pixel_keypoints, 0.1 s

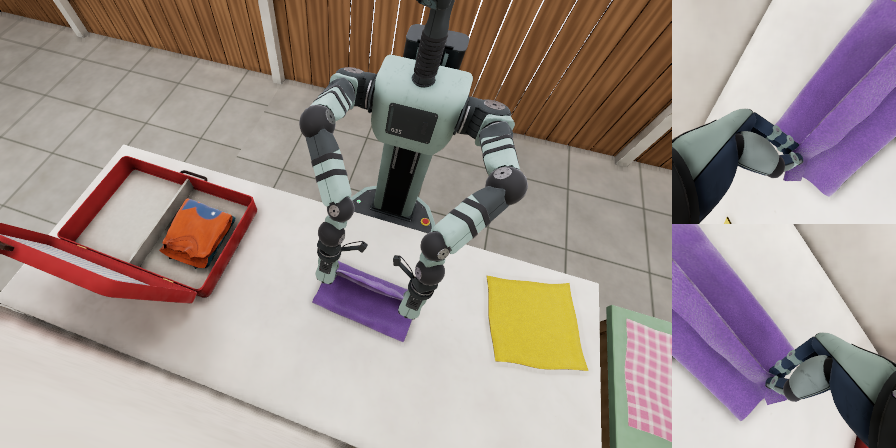R -9 150 1061, 14 18 97, -34 93 -13, 0, tips 13 25 104, 18 38 104, 6 38 105, -10 38 103. L 202 231 1014, 14 19 97, 40 -91 12, 0, tips 13 -25 104, 19 -37 104, 6 -37 105, -11 -38 103. Base. Camera 1082, 0 -48 -87

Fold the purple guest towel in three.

R486586505494578505491591504t502522492i498489495m498495497r500501500 L567637506567626505564635506t502480493i497510495m498504497r500499499 B500500500
